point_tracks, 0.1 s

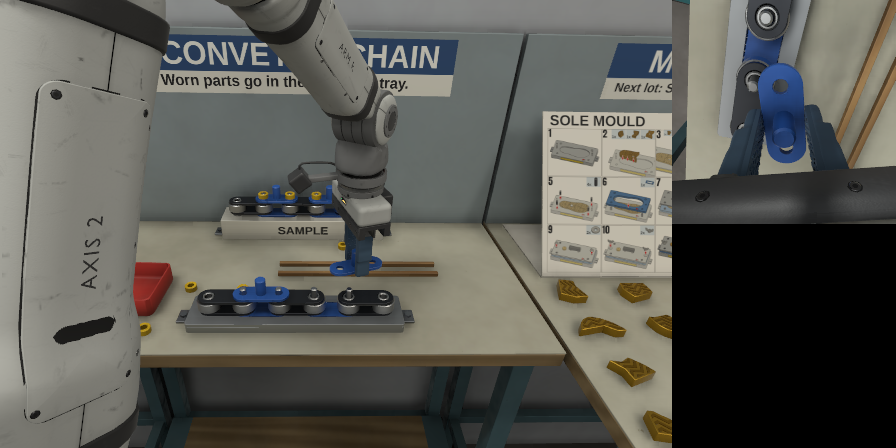R 32 56 640, -2 86 50, -33 -48 81, 31. Camera 457, 2 -87 -50
0: (359.4, 189.1, 0.580)
1: (362.2, 269.0, 0.619)
2: (349.8, 250.7, 0.661)

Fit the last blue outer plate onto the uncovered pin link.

0: (339.0, 198.0, 0.561)
1: (339.1, 279.6, 0.601)
2: (335.7, 260.5, 0.642)
